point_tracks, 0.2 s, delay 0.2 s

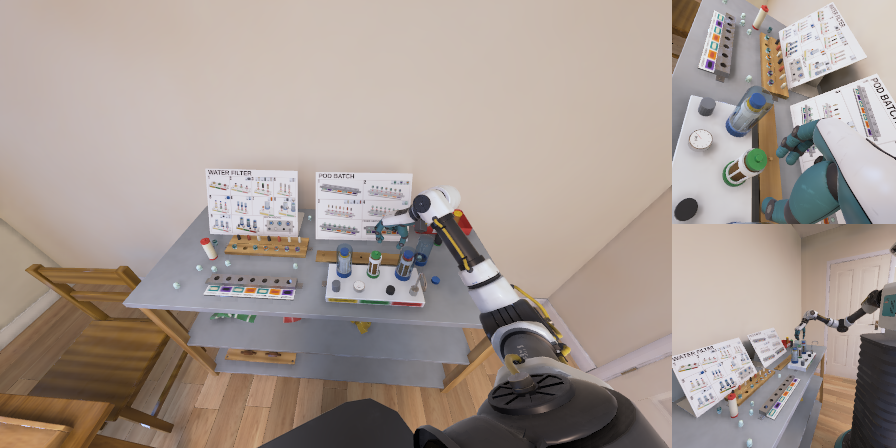R 178 59 738, 0 76 64, -85 -34 41, 47, tips 15 16 125, 24 78 125, 6 77 125, -10 40 66, -22 39 59. Base. Head -22 40. Camera 723, 0 -76 -64
0: (395.1, 211.8, 0.661)
1: (398.6, 244.7, 0.725)
2: (379.5, 237.1, 0.752)
3: (0.015, 0.016, 0.125)
4: (0.024, 0.078, 0.125)
5: (0.006, 0.077, 0.125)
6: (-0.010, 0.040, 0.066)
7: (-0.022, 0.039, 0.059)
base: (0.000, 0.000, 0.000)
head: (-0.386, 0.698)

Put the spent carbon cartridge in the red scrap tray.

0: (380.3, 223.2, 0.692)
1: (384.9, 253.7, 0.756)
2: (367.0, 246.1, 0.783)
3: (0.016, 0.016, 0.125)
4: (0.024, 0.079, 0.125)
5: (0.006, 0.078, 0.125)
head: (-0.387, 0.698)
